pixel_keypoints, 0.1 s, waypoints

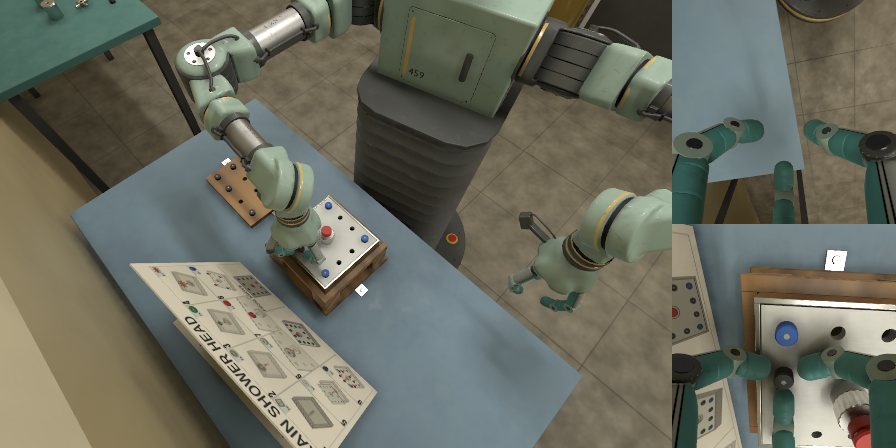R -74 54 789, 1 48 88, 96 -25 12, 25, tips 0 -21 132, 17 10 132, -18 10 132. L 360 114 673, 1 48 88, 46 -78 42, 39, tips 0 27 146, 24 -14 147, -24 -14 147. Base. Camera 818, -1 -48 -88

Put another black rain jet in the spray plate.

R458494492452540493476530494t500500500i500500500m500500500 L732553500700573498692612502t500499500i500500500m500499500 B500500500
